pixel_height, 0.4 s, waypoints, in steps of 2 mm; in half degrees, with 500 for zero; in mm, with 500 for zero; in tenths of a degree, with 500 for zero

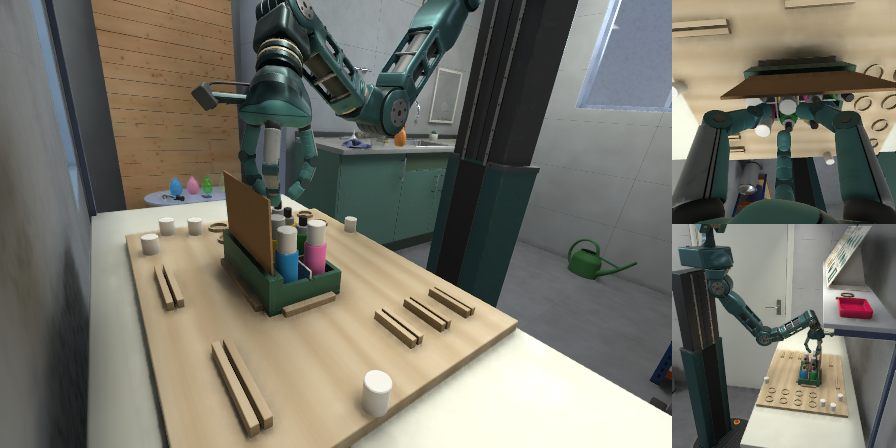R -77 121 439, 0 100 0, -4 0 100, 34, tips 0 -25 152, 22 13 152, -22 13 152. Base. Camera 1158, 3 35 94, 100 -8 0

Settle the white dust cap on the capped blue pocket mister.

R285193521500516500499t500500500i499499500m500500500
